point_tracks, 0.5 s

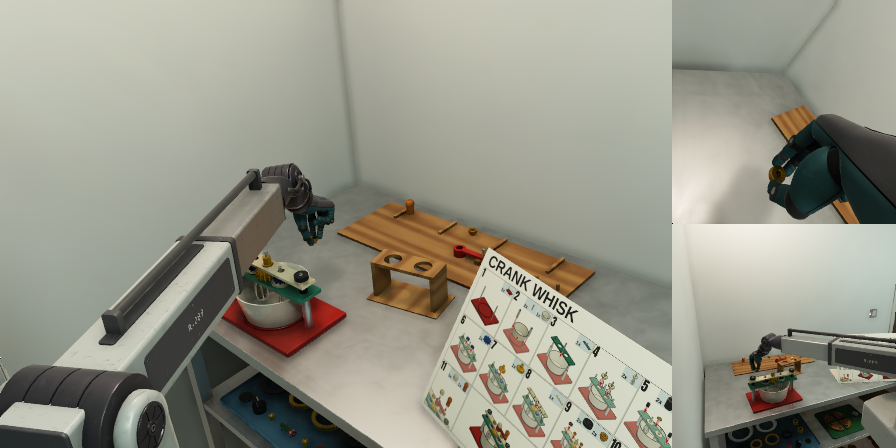R -52 29 1539, 13 86 50, 40 -51 76, 13, tips 15 33 122, 24 62 123, 6 60 122, -8 28 64, -17 31 57. Base. Camera 1701, -11 -88 -47
0: (304.4, 189.3, 1.479)
1: (309.5, 239.2, 1.526)
2: (315.6, 231.8, 1.551)
3: (0.015, 0.033, 0.122)
4: (0.024, 0.062, 0.123)
5: (0.006, 0.060, 0.122)
6: (-0.008, 0.028, 0.064)
7: (-0.017, 0.031, 0.057)
base: (0.000, 0.000, 0.000)

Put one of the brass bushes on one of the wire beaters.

0: (286.1, 189.7, 1.371)
1: (293.0, 241.9, 1.423)
2: (298.3, 237.1, 1.437)
3: (0.017, 0.046, 0.118)
4: (0.022, 0.052, 0.120)
5: (0.006, 0.057, 0.121)
6: (-0.008, 0.029, 0.064)
7: (-0.017, 0.031, 0.058)
